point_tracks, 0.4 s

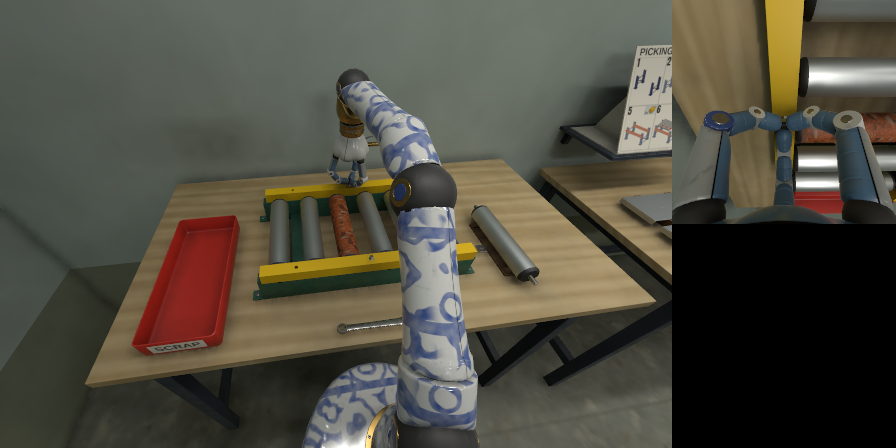R 38 -115 764, 0 72 69, -37 64 -67, 8, tips 0 -12 132, 10 6 132, -10 6 132. Base. Camera 555, 0 -71 -70
0: (350.2, 142.7, 0.681)
1: (350.3, 179.5, 0.774)
2: (347.0, 184.8, 0.755)
3: (0.000, -0.012, 0.132)
4: (0.010, 0.006, 0.132)
5: (-0.010, 0.006, 0.132)
base: (0.000, 0.000, 0.000)

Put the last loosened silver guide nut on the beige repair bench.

0: (349.4, 138.5, 0.660)
1: (349.4, 177.6, 0.750)
2: (346.3, 181.4, 0.737)
3: (0.000, -0.004, 0.127)
4: (-0.001, 0.000, 0.124)
5: (0.001, -0.001, 0.123)
